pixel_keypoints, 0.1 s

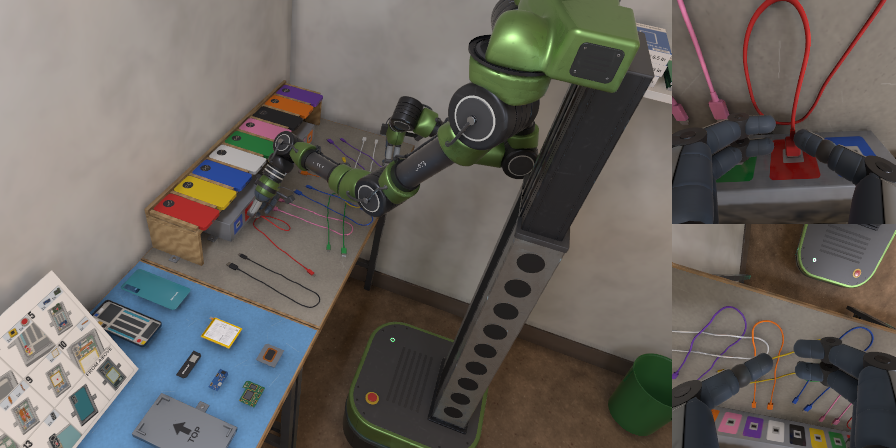R 163 -200 1613, -16 70 70, -1 70 -71, 18, tips 0 -19 129, 12 17 130, -12 17 130. L -227 -31 1519, -29 65 70, -48 53 -70, 17, tips 0 18 129, 12 -16 131, -12 -16 131. Base. Camera 1063, 9 -73 -68

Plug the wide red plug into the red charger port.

R559359501549399503550412498t500500500i500500501m500500501 L429438502418484504424477500t500500499i500501500m500499500 B500500500
